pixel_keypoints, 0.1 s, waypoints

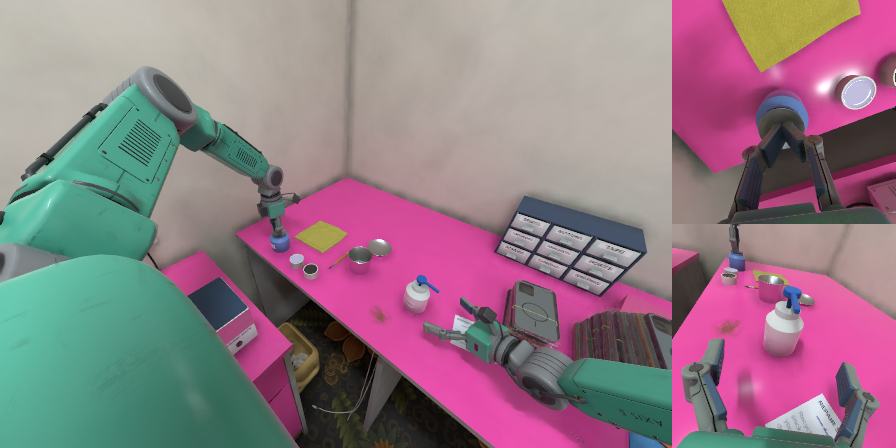R 272 224 608, -47 -21 86, 86 -30 41, 116. L -208 27 856, 0 80 60, 58 49 -65, 0. Base. Head 43 36. Camera 607, 0 -80 -59

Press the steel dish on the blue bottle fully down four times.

R653673504586649504622612503 L436464497442511492439505500 B500500500
